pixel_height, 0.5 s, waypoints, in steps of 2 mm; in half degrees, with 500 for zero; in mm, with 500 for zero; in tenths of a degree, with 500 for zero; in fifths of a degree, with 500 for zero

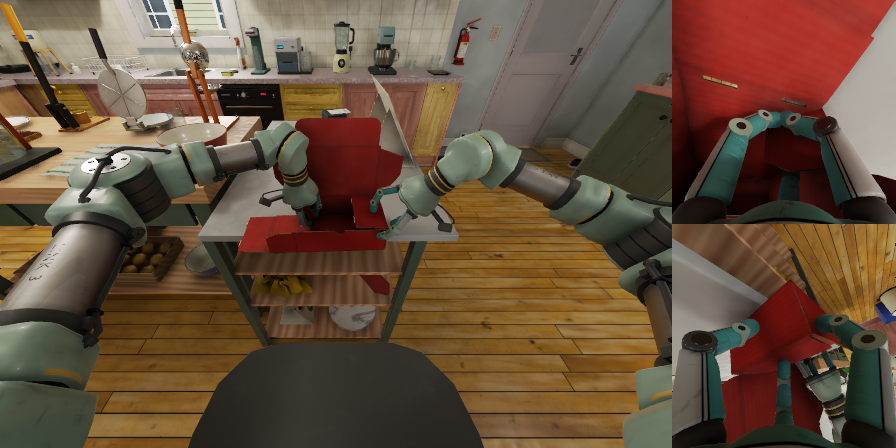R 121 375 429, -55 82 18, -81 -47 -34, 67, tips 0 -40 146, 42 23 147, -32 18 146. L -83 430 492, 9 99 11, -80 0 60, 1, tips 0 2 144, 2 -7 145, -14 7 144. Base. Head 0 42. Camera 1286, 0 67 74, 100 0 0

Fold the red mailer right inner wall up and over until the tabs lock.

R380221451481480466496t500496501i492498499m489507501 L306227415497498500535t500476483i473521473m540508472 B500500500
